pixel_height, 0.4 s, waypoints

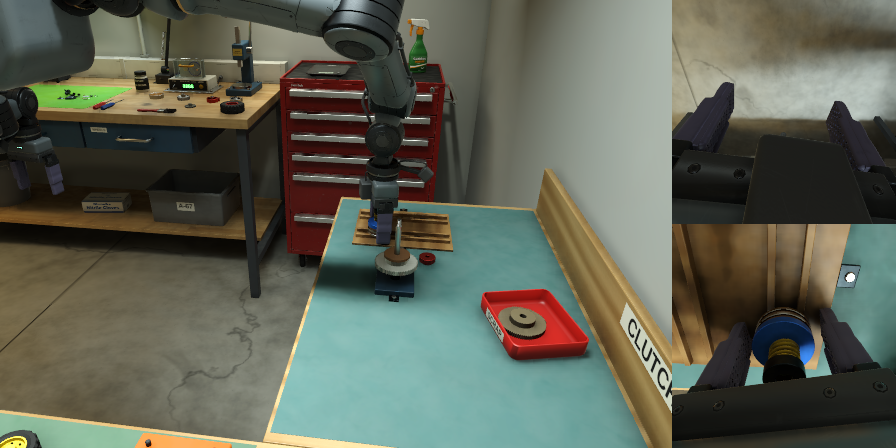R 97 503 951, -1 100 0, 11 0 -99, 67. L -734 489 1151, 0 100 0, 95 0 -30, 94. Base. Camera 522, 0 46 89, 100 0 0

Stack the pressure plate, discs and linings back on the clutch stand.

R379229019500500500460 L040185033 B500500500
